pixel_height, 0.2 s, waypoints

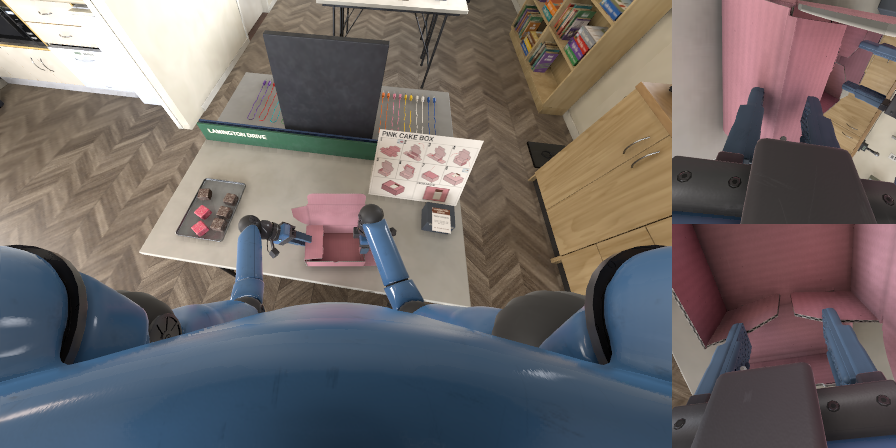R 110 838 344, 0 100 0, -2 0 100, 67. L -121 830 348, 79 62 1, 62 -79 1, 36. Base. Head 0 63. Camera 920, 0 89 45, 100 0 0

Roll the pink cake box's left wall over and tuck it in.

R362244071500500500501 L305240086502497506499 B500500500
